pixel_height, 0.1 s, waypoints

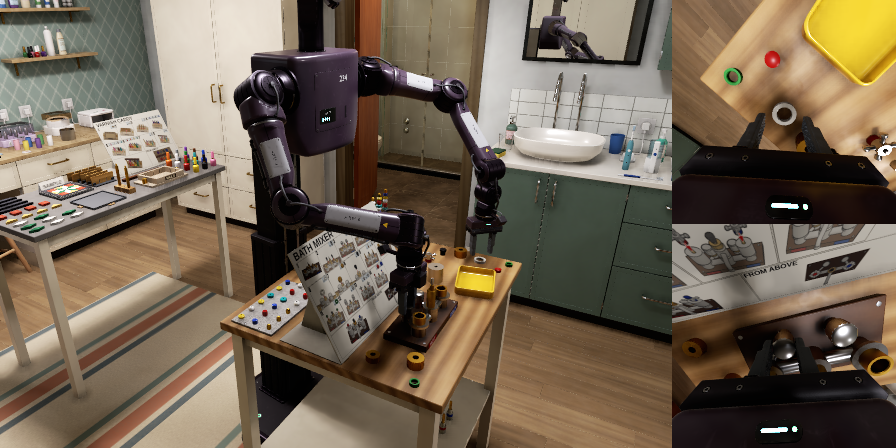R 184 751 1177, 0 100 0, 64 0 77, 32. L 485 772 1555, 0 100 0, -97 0 -22, 53. Base. Camera 814, 0 40 92, 100 1 0

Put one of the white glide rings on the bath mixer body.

R406306063500501500490 L480249042500500500500 B500500500
